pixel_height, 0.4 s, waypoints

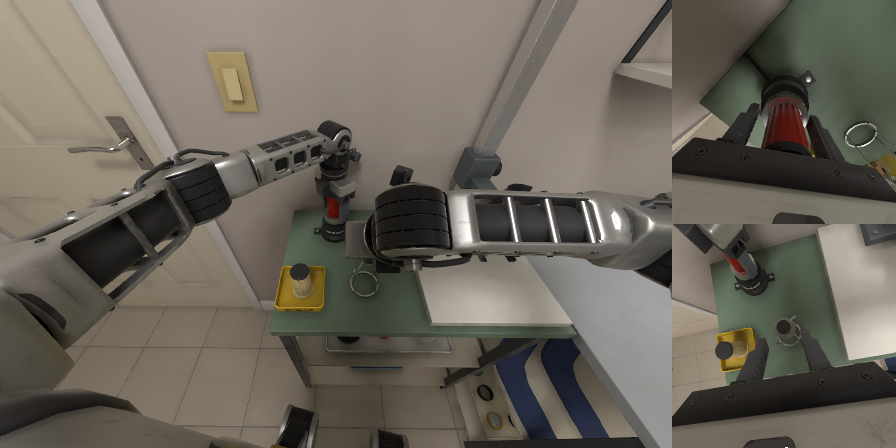R 70 325 256, 1 85 52, 100 0 0, 46. L -4 421 466, 0 100 0, 59 0 -81, 68. Base. Head 11 45. Camera 507, 0 71 70, 100 0 0

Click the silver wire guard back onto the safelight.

R373248182 L334210085500497500476 B500500500 E500499
